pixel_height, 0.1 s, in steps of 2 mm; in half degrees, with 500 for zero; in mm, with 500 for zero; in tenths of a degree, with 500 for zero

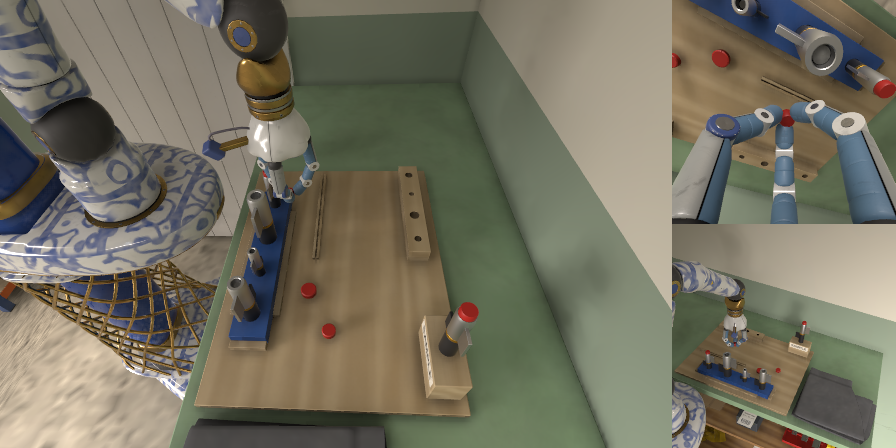R -92 384 401, 1 100 1, 10 -1 99, 9, tips 0 -10 146, 13 8 147, -10 7 146. Base. Camera 1402, -3 76 65, 100 4 0

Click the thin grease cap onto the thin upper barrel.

R264210508500502501491t500511494i487492493m512493493 B500500500
